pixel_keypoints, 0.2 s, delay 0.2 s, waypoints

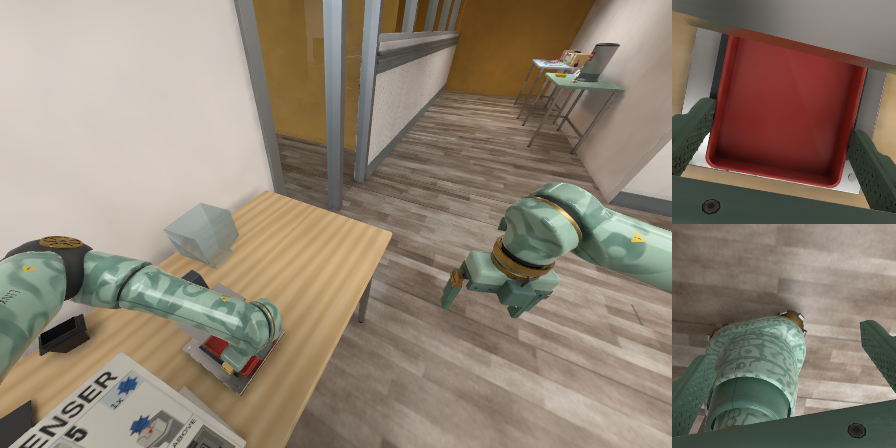R 267 152 416, 0 75 66, 99 10 -11, 110. L -210 294 538, -33 57 75, 48 -58 66, 99. Base. Camera 611, 0 -75 -66

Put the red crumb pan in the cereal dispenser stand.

R674558501 L413663505426649498394713511 B500500499
